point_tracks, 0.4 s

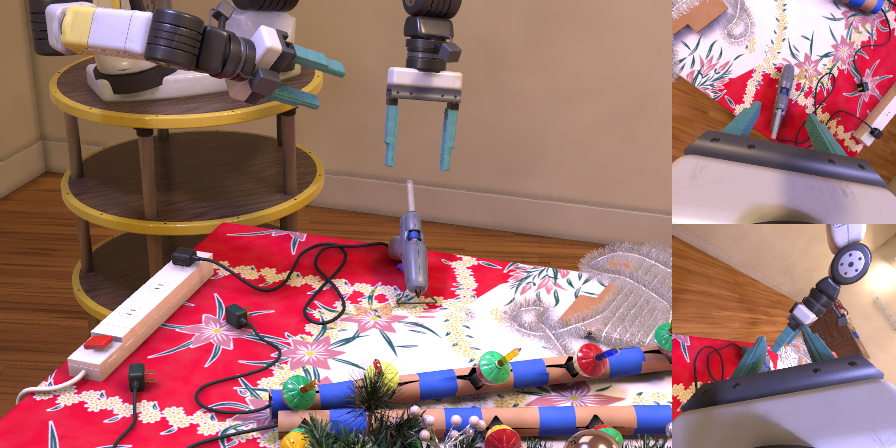R -19 -212 1711, 79 17 59, 55 -61 -56, 60. L 130 -100 1779, -8 99 13, -99 -6 -16, 78. Camera 825, -1 -92 -40
0: (257.1, 64.2, 1.639)
1: (308.0, 101.7, 1.733)
2: (336.9, 65.7, 1.688)
10: (423.2, 84.0, 1.764)
11: (386.4, 157.8, 1.772)
12: (446.5, 161.9, 1.787)

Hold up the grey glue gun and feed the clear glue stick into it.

0: (257.3, 64.4, 1.639)
1: (308.1, 101.9, 1.733)
2: (337.1, 65.9, 1.688)
10: (424.4, 75.7, 1.760)
11: (386.5, 149.6, 1.768)
12: (448.4, 153.9, 1.785)
